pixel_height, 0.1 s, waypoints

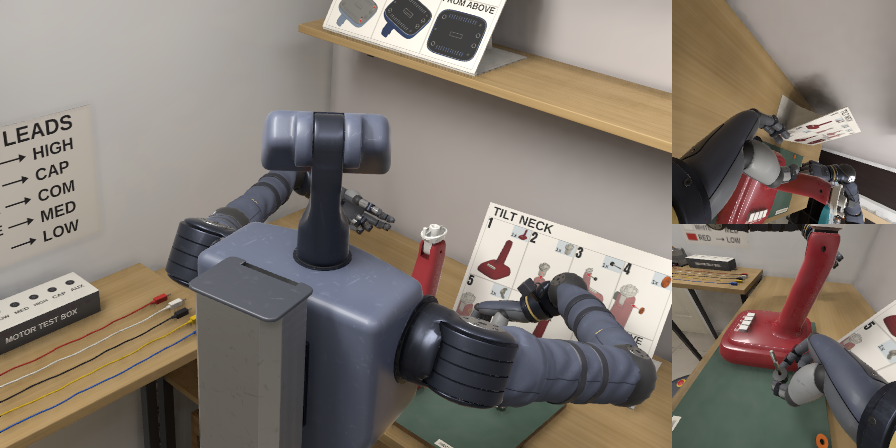R 316 1015 1402, -46 84 -30, -59 -3 81, 10, tips 16 30 124, 15 65 125, 7 45 63, -10 42 56, -22 42 51. L 145 886 1696, 72 -1 -69, -49 -71 -50, 42, tips 15 -18 124, 23 -75 125, 6 -75 125, -10 -40 66, -22 -39 60. Base. Camera 1110, 2 47 88, 100 -5 0

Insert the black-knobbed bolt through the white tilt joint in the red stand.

R468342113508486490490t501508498i501492497m500500500r500502499l500500500 L381216225500500500501t500501500i500500500m500500500r500500501l500499500 B500500501
